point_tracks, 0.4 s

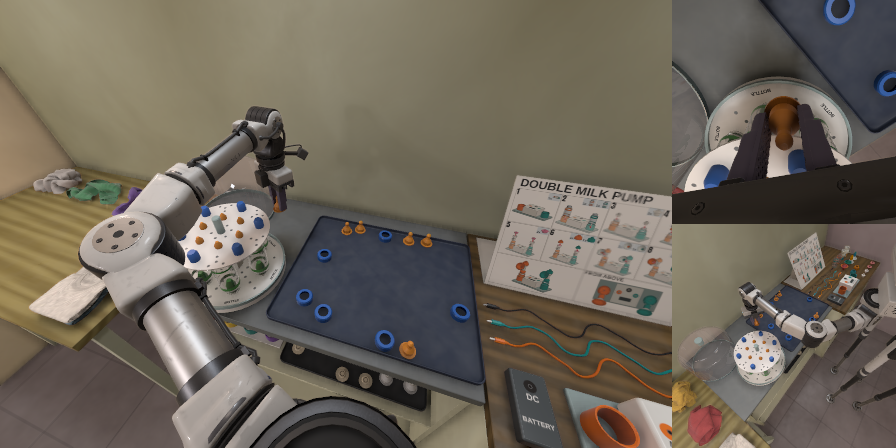R -161 -58 703, 0 75 66, 68 49 -55, 26. Base. Camera 627, 0 -75 -66
0: (271.2, 164.1, 0.624)
1: (274.0, 198.9, 0.716)
2: (282.9, 206.0, 0.691)
base: (0.000, 0.000, 0.000)

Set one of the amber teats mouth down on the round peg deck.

0: (228.7, 153.7, 0.580)
1: (237.5, 192.5, 0.671)
2: (245.2, 199.4, 0.648)
